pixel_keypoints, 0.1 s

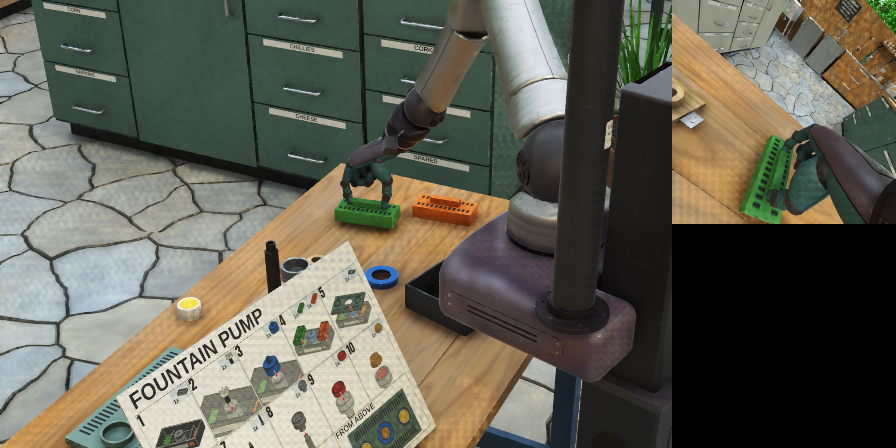R 61 -46 1997, 4 86 50, -90 -18 39, 34, tips 14 13 125, 19 81 126, 6 44 69, -10 40 61, -21 39 55. Base. Camera 1017, -4 -86 -50

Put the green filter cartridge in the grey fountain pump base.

R527358493539446495521441492t504541488i501460488m500500497r500500497l500500498
